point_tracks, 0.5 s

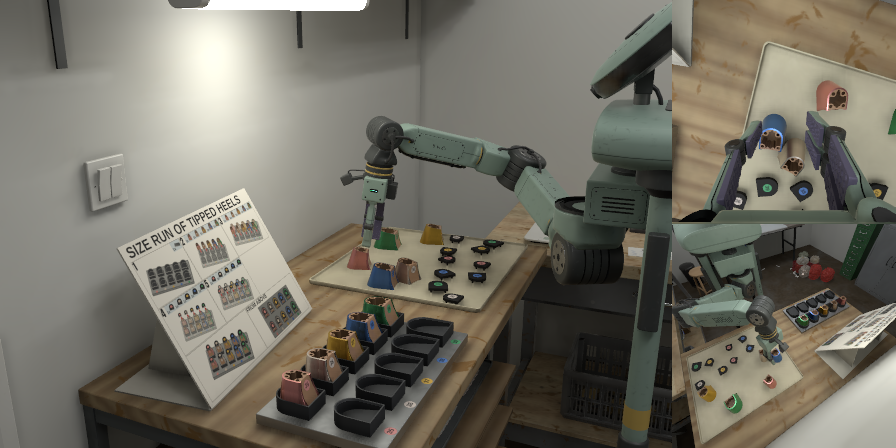R 79 27 1596, -13 94 31, 20 -28 94, 55. Base. Camera 1451, -2 -96 -29
0: (375.6, 185.7, 1.559)
1: (365.8, 239.3, 1.560)
2: (370.7, 229.8, 1.631)
base: (0.000, 0.000, 0.000)

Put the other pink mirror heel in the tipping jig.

0: (374.7, 188.6, 1.654)
1: (364.2, 238.9, 1.656)
2: (366.8, 229.7, 1.727)
